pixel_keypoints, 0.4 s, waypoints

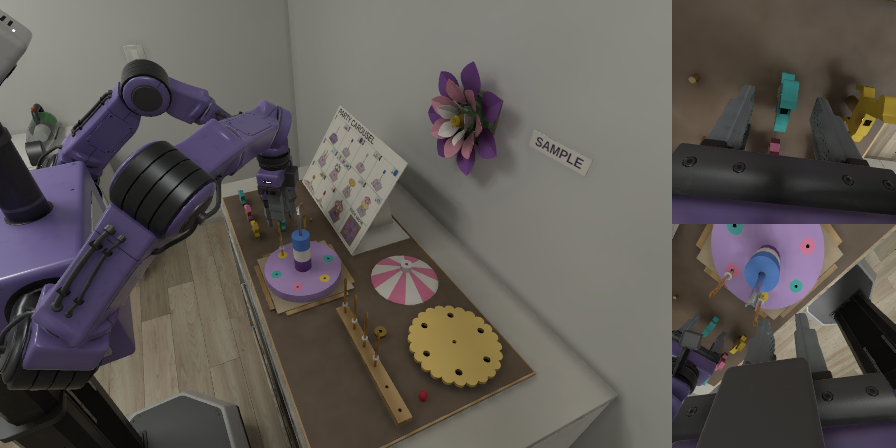R -127 -30 866, 1 78 63, -21 62 -76, 24. L -167 -17 1145, 1 78 63, -92 25 -30, 57. Camera 755, -1 -78 -63

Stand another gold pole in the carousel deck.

R473457352479520367473542362 L440440500432495500456486500
